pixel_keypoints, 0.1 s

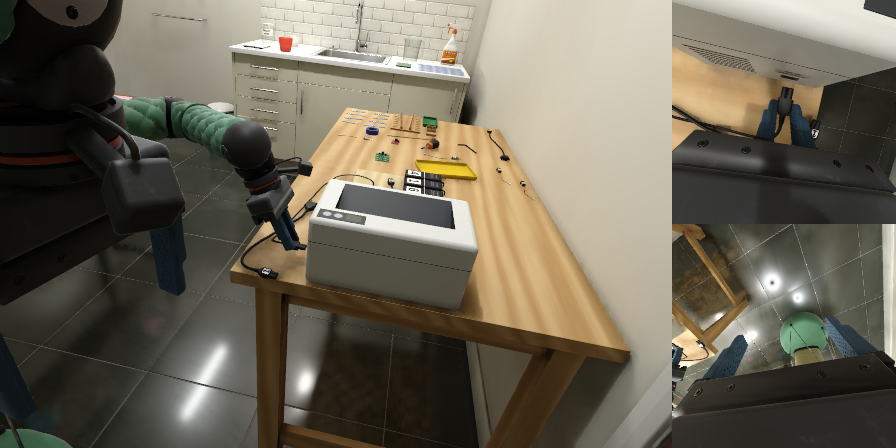R -158 70 267, -10 85 51, -40 44 -81, 110. L -92 34 790, 33 85 41, -20 49 -85, 19. Base. Camera 493, 9 -85 -51

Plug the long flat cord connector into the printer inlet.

R224409500 L436446500458529509461521489 B500500500
